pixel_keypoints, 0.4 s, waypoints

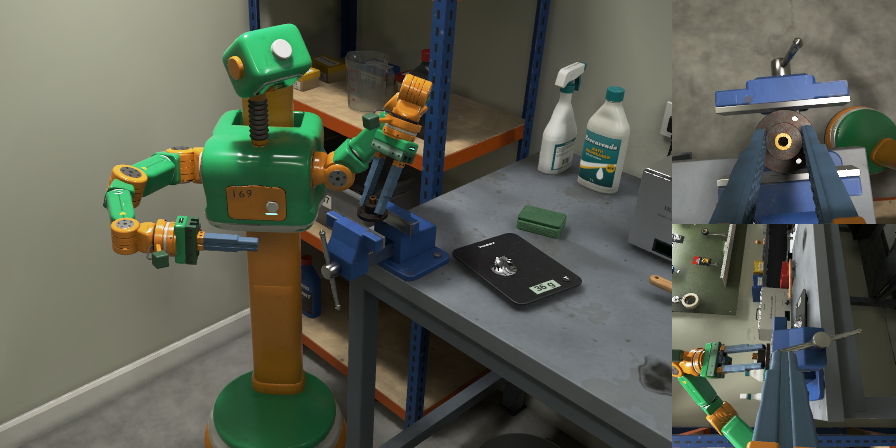R -155 37 1425, 100 6 5, -8 86 51, 0. L 71 -38 1496, -33 92 20, -66 -38 65, 31. Camera 1765, 1 -87 -50

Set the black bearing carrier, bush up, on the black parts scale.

R350523500415522500415536500 L557369495528451493544463496
